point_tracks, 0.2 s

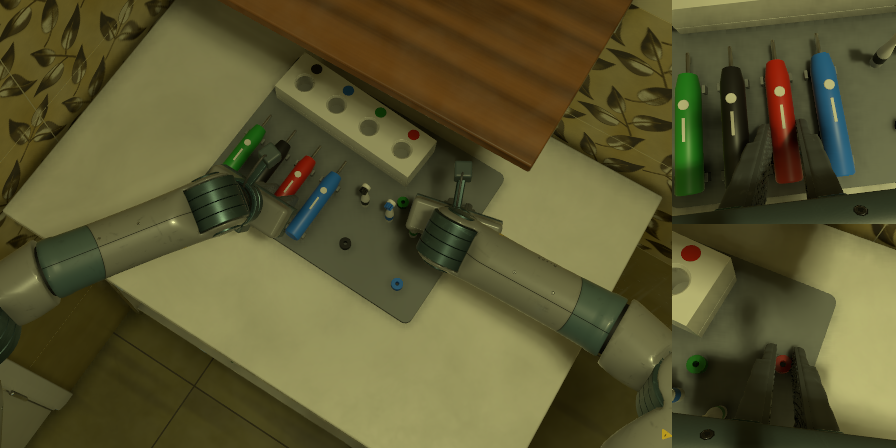R 194 -24 1352, 18 -17 97, 94 32 -12, 16. L -87 -43 1360, 27 -7 96, 83 52 -19, 26. Base. Camera 2109, 0 -34 -94
0: (453.9, 220.8, 1.236)
1: (446.4, 204.5, 1.354)
2: (468.4, 211.7, 1.350)
10: (252.9, 199.2, 1.244)
11: (291.9, 203.2, 1.355)
12: (268.5, 188.4, 1.364)
base: (0.000, 0.000, 0.000)

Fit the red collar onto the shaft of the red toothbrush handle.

0: (454.3, 219.4, 1.230)
1: (451.7, 204.7, 1.348)
2: (463.8, 208.7, 1.345)
10: (252.5, 197.4, 1.239)
11: (285.0, 197.5, 1.352)
12: (274.7, 191.0, 1.356)
